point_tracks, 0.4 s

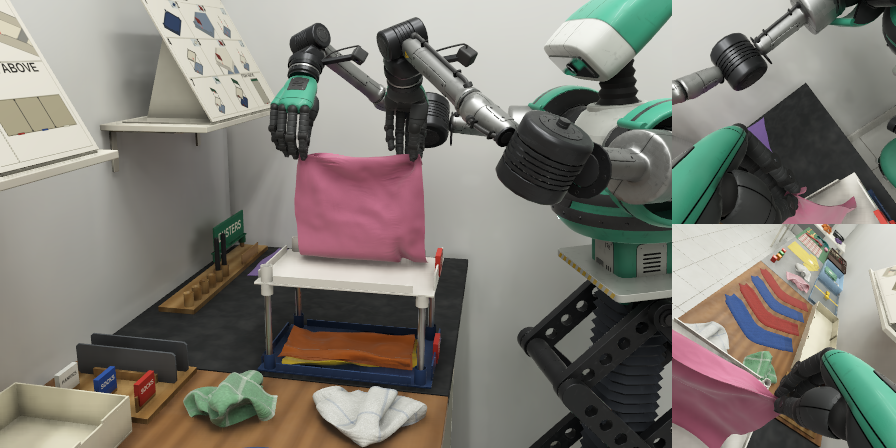R -59 -135 1235, 0 97 26, -23 25 -94, 0, tips 17 56 122, 21 68 125, 4 61 125, -13 60 122, -27 62 110. L 142 -127 1201, 1 97 25, -20 25 -95, 0, tips 13 -35 123, 22 -46 124, 4 -46 125, -13 -47 122, -28 -49 110. Base. Camera 556, 0 -97 -25
0: (302.0, 83.0, 1.204)
1: (304.2, 148.9, 1.244)
2: (301.2, 150.5, 1.226)
3: (0.017, 0.056, 0.122)
4: (0.021, 0.068, 0.125)
5: (0.004, 0.061, 0.125)
6: (-0.013, 0.060, 0.122)
7: (-0.027, 0.062, 0.110)
10: (415.6, 83.3, 1.171)
11: (413.8, 152.7, 1.192)
12: (414.8, 151.0, 1.211)
13: (0.013, -0.035, 0.123)
14: (0.022, -0.046, 0.124)
15: (0.004, -0.046, 0.125)
16: (-0.013, -0.047, 0.122)
17: (-0.028, -0.049, 0.110)
base: (0.000, 0.000, 0.000)

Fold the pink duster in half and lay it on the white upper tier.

0: (298.7, 94.6, 1.187)
1: (300.6, 161.4, 1.225)
2: (297.5, 162.9, 1.206)
3: (0.017, 0.065, 0.118)
4: (0.020, 0.059, 0.123)
5: (0.004, 0.056, 0.123)
10: (413.5, 94.7, 1.153)
11: (411.8, 165.1, 1.171)
12: (412.8, 163.5, 1.190)
13: (0.016, -0.048, 0.118)
14: (0.020, -0.036, 0.120)
15: (0.004, -0.041, 0.122)
